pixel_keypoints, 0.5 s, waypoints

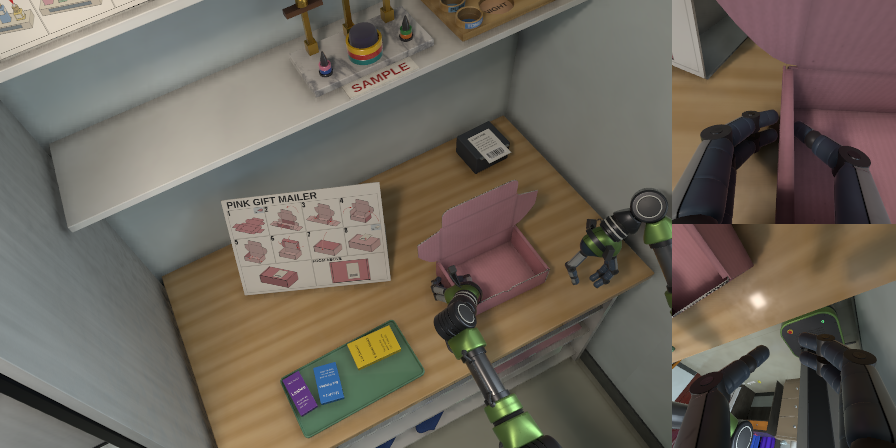R 608 134 1361, -3 78 62, 100 -1 5, 32, tips 0 -25 145, 12 24 147, -12 24 146. L 296 156 1514, -19 -19 96, 92 -37 11, 14, tips 0 17 144, 12 -15 145, -12 -14 145. Base. Camera 1411, -14 -54 -83

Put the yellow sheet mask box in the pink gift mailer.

R763524500736581500758581500t500500500i500500499m500499500 L627576440624571448603585447t500513502i500485501m500485501 B500500500
